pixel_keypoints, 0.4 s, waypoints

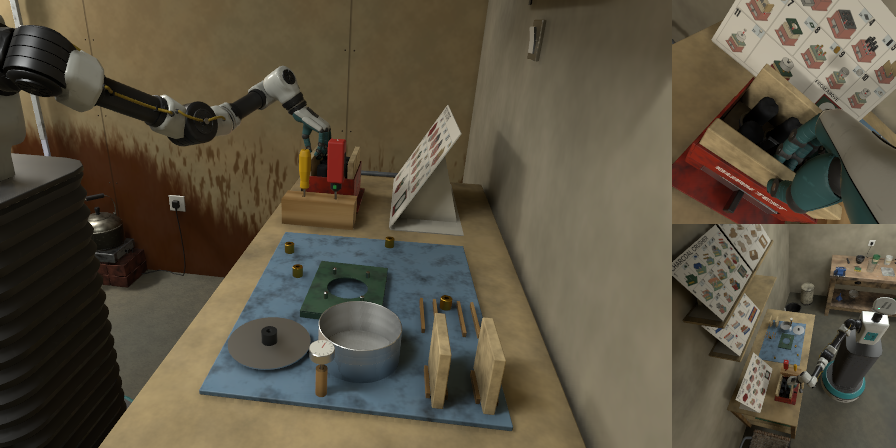R -59 -207 1388, -7 91 40, 99 10 -7, 11, tips 15 32 125, 22 58 126, 5 58 126, -13 57 122, -27 54 110. Base. Camera 505, 3 -92 -40

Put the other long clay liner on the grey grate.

R481333500471393501487395500t500492499i500512499m500510499r500513500l500513500 B500500500
